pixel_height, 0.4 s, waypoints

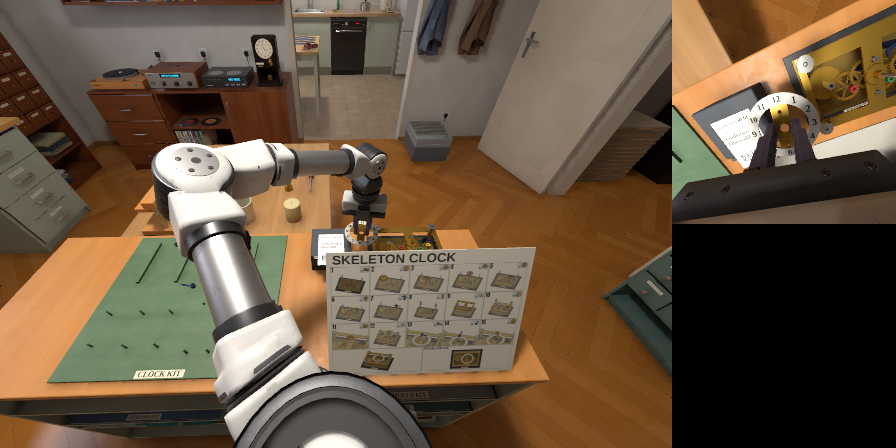R 73 534 503, 0 100 -1, 99 0 -15, 21. Base. Camera 662, 0 71 70, 100 0 0

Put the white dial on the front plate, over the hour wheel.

R411226136501483500479 B500500500
